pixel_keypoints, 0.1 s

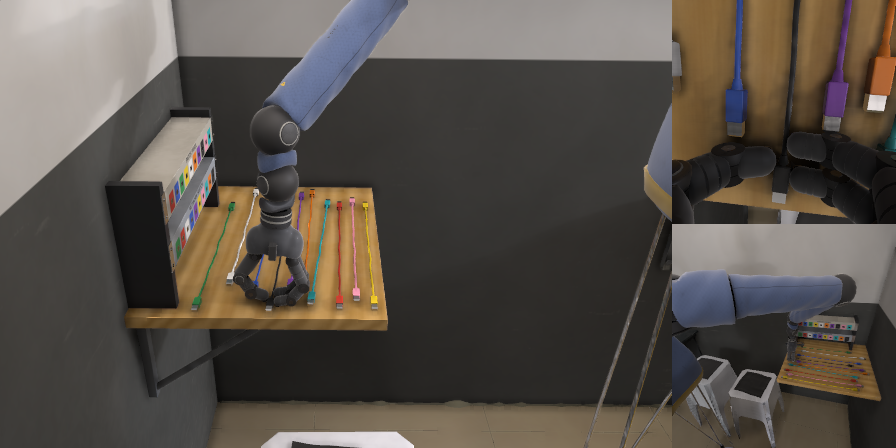R -132 155 1206, -9 89 45, 100 9 4, 9, tips 0 -18 159, 15 12 160, -15 16 160. Base. Camera 1557, 1 -88 -47

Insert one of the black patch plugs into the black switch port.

R438535500429610500440612500t500499499i500495500m500500499 B500500500
